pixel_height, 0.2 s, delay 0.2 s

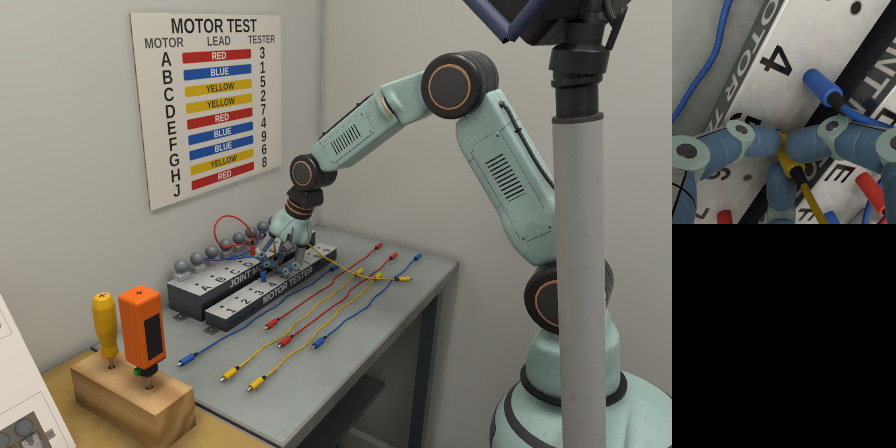R -117 535 1075, -32 93 15, -80 -35 49, 8, tips 0 -11 143, 12 3 133, -11 5 133. Base. Camera 587, 1 37 93, 100 -3 0

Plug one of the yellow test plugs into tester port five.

R275268045500500500492t500503498i489498492m511496492 B500500500
